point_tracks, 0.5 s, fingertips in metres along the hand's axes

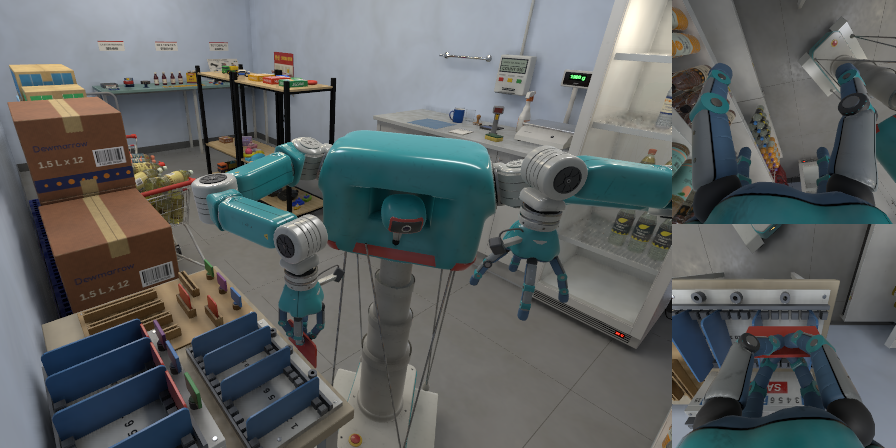R -65 215 743, -3 89 45, -10 44 -89, 2, tips 0 -8 121, 8 0 122, 0 8 122, -8 0 122. L 321 112 680, -3 89 45, -96 -16 24, 126, tips 0 73 123, 73 0 123, 0 -73 123, -73 0 123. Base. Camera 1485, 3 -89 -45
0: (300.4, 283.5, 0.689)
1: (302.1, 330.8, 0.753)
2: (300.0, 339.0, 0.733)
3 thumb: (0.000, -0.008, 0.121)
4 index: (0.008, 0.000, 0.122)
5 middle: (0.000, 0.008, 0.122)
6 ring: (-0.008, 0.000, 0.122)
10: (535.0, 226.2, 0.626)
11: (473.7, 278.8, 0.698)
12: (562.6, 295.3, 0.662)
13 thumb: (0.000, 0.073, 0.123)
14 index: (0.073, 0.000, 0.123)
15 middle: (0.000, -0.073, 0.123)
16 ring: (-0.073, 0.000, 0.123)
base: (0.000, 0.000, 0.000)

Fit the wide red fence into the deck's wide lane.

0: (300.4, 286.0, 0.692)
1: (301.9, 333.5, 0.755)
2: (300.1, 340.8, 0.737)
3 thumb: (0.000, 0.011, 0.107)
4 index: (-0.024, 0.001, 0.093)
5 middle: (0.000, -0.024, 0.093)
6 ring: (0.022, 0.001, 0.095)
10: (534.8, 226.4, 0.627)
11: (473.5, 278.9, 0.699)
12: (562.3, 295.4, 0.663)
